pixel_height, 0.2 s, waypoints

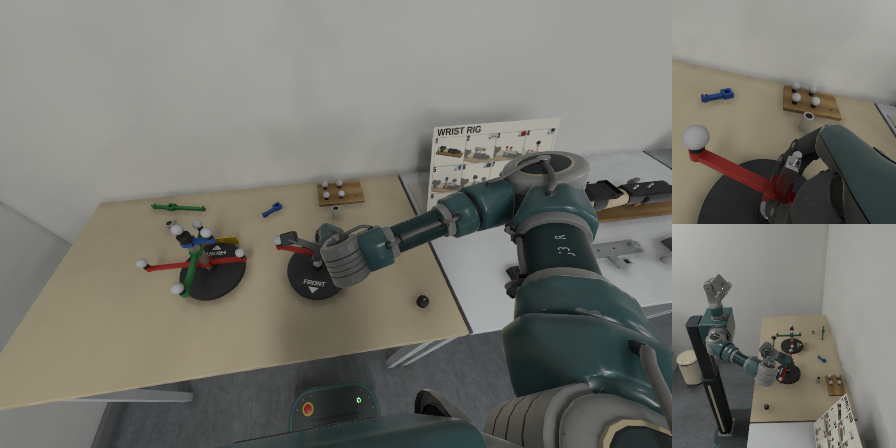R -52 520 314, -36 93 8, 16 -2 99, 20, tips 15 29 124, 23 64 125, 6 64 124, -11 43 56, -22 42 51. Base. Head -8 52. Camera 632, 0 79 61, 100 0 0

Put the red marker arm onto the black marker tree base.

R316255089500500500485t503524492i499487496m499488495r500500500l501499501 B500500500 E500500
